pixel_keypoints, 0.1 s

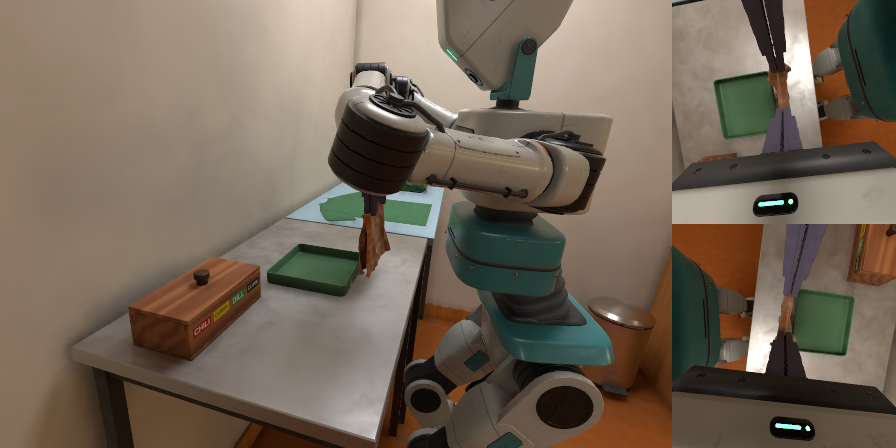R 104 -60 860, -14 99 1, -95 -14 28, 2. L 75 -33 776, 6 82 58, 95 13 -28, 2. Base. Camera 396, 4 -95 -31

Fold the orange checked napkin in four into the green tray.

R550386498548462498537460500 L534398497540477497527474499 B500500501
